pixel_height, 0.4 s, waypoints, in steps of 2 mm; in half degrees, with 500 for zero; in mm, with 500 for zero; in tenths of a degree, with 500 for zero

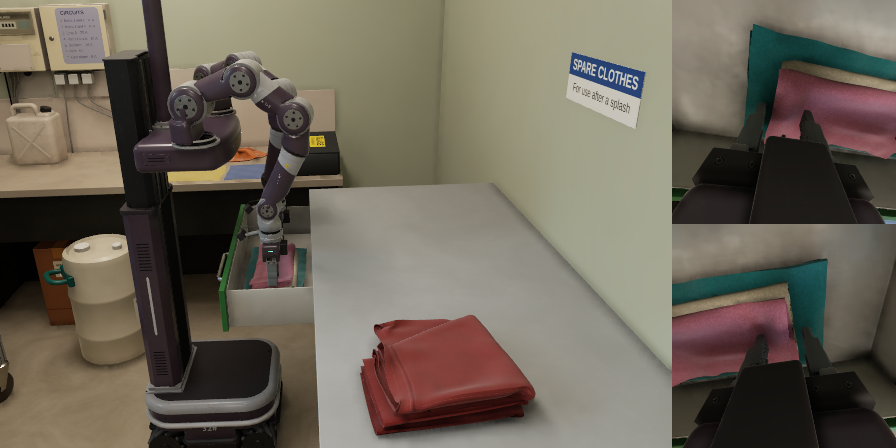R -201 820 1576, -1 100 0, 4 0 -100, 50. L -210 813 1802, -1 100 1, 5 1 -100, 50. Base. Camera 1534, -1 38 92, 100 2 0

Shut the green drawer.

R272279359 L277237363 B500500500
